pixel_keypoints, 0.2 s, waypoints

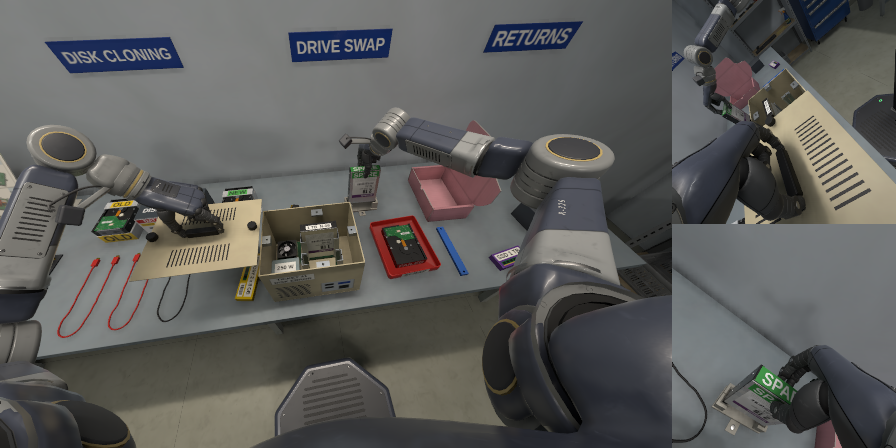R 94 -175 740, 0 61 79, -15 -78 61, 20, tips 15 30 124, 23 65 125, 6 65 125, -9 40 59, -21 40 54. L -306 16 511, 0 62 79, -99 11 -9, 44, tips 15 -7 124, 15 -86 126, 6 -45 63, -10 -43 56, -22 -42 51. Base. Head -10 52. Camera 1456, 0 -61 -79

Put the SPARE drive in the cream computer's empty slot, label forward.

R533359474529415483527408471t503527489i499486495m500487494r500501499l500500499 L335451497354510499376506496t500482499i501518499m500500500r500500500l500500500 B500500500
